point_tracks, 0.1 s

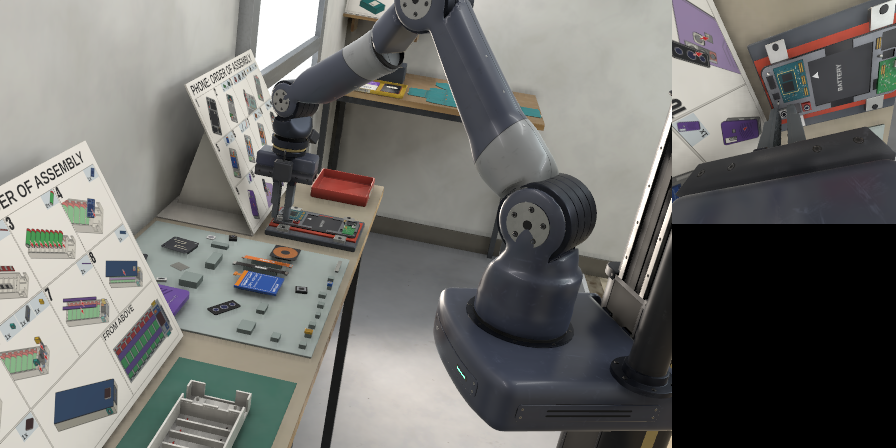R -106 -24 1449, -14 91 39, 97 20 -11, 11. Base. Camera 584, 14 -91 -39
0: (287.7, 151.8, 1.403)
1: (272.3, 209.2, 1.451)
2: (288.0, 212.4, 1.447)
base: (0.000, 0.000, 0.000)

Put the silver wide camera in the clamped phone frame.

0: (287.7, 153.1, 1.403)
1: (273.0, 210.6, 1.451)
2: (287.3, 213.5, 1.448)
